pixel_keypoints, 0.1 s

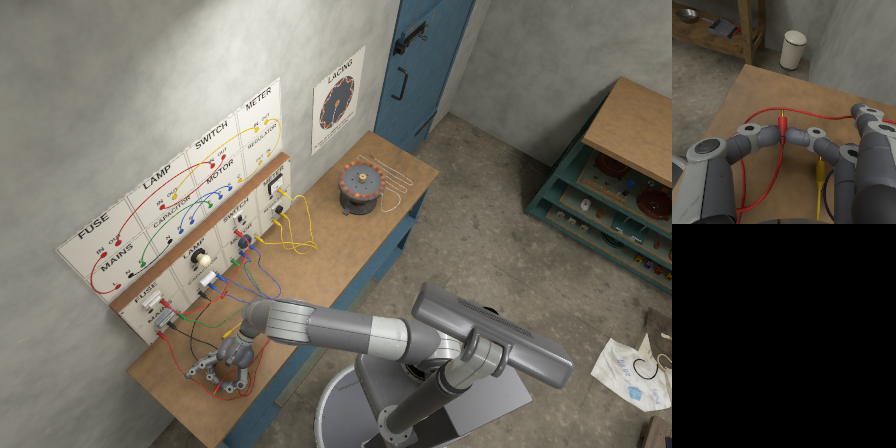R -381 523 1433, -49 86 14, -86 -50 6, 5, tips 0 -16 158, 30 96 176, 0 12 160, -30 101 174. Base. Camera 2381, 7 -53 -85

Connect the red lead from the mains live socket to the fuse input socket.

R399687487385735488380731487t500508495i500498500m500488493r500494503 B500500500
